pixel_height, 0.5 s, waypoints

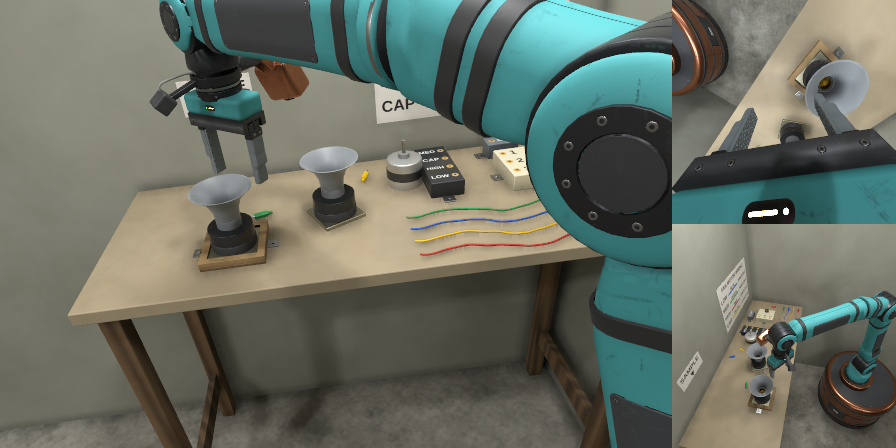R -186 314 662, 0 100 0, -83 0 56, 80. Camera 514, -6 55 84, 99 11 0

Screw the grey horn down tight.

R240169200500500500500
